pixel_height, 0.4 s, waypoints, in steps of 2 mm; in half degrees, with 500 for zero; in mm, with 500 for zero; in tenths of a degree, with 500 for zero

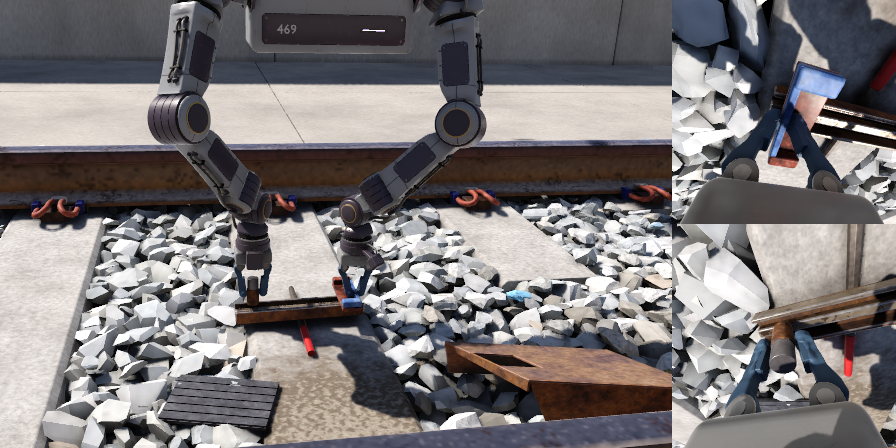R -148 659 1426, 0 100 0, 98 0 19, 24. L 63 670 1463, 0 100 1, -98 0 -19, 7. Base. Camera 737, 1 34 94, 100 -3 0

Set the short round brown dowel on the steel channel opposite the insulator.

R252290036500500500477 L353291031499500499493 B500500500
